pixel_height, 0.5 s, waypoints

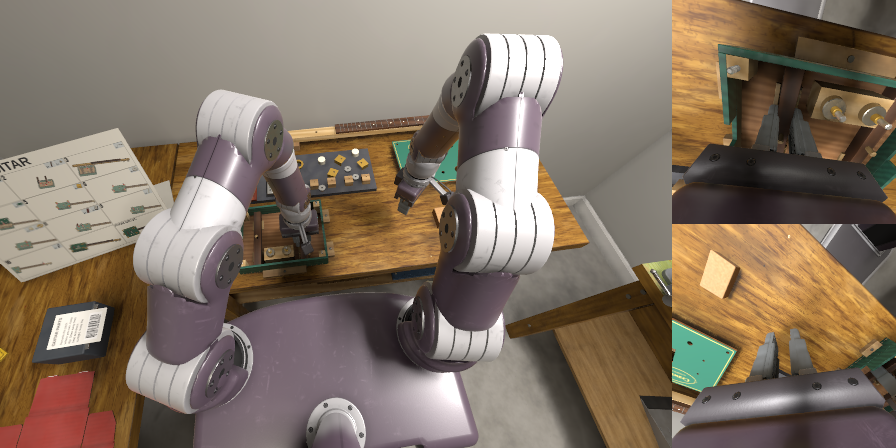R 189 672 420, 0 100 0, -60 0 -80, 20. L -95 758 357, 0 100 0, -99 0 -13, 19. Base. Camera 782, 0 88 48, 100 0 0

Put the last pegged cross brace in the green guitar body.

R405205109 L302239023499500500512 B500500500
